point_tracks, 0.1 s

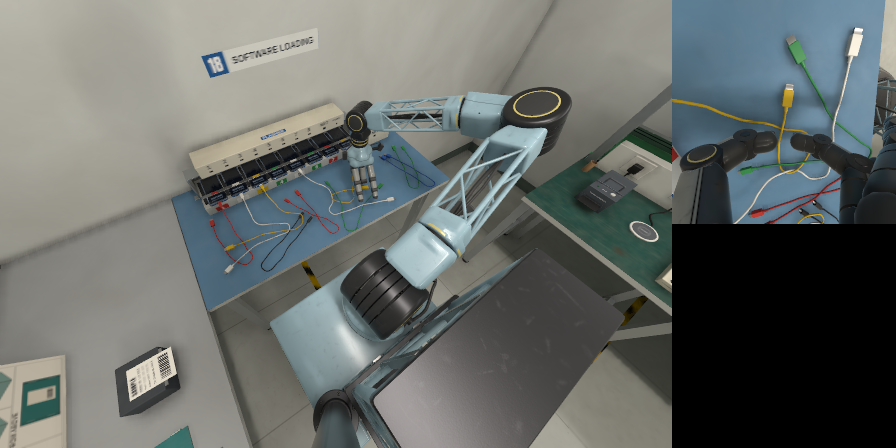R 91 -191 1029, 2 60 80, 29 76 -58, 15, tips 0 -20 158, 30 124 157, 0 18 160, -30 123 158. Base. Camera 1631, 0 -53 -85
0: (357.7, 155.1, 0.934)
1: (354.9, 175.7, 1.039)
2: (357.6, 181.1, 1.019)
3: (0.000, -0.020, 0.158)
4: (0.030, 0.124, 0.157)
5: (0.000, 0.018, 0.160)
6: (-0.030, 0.123, 0.158)
base: (0.000, 0.000, 0.000)

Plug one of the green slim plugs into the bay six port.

0: (352.0, 150.8, 0.927)
1: (350.1, 172.5, 1.031)
2: (350.5, 177.9, 1.009)
3: (0.000, -0.021, 0.158)
4: (0.030, 0.125, 0.157)
6: (-0.030, 0.125, 0.157)
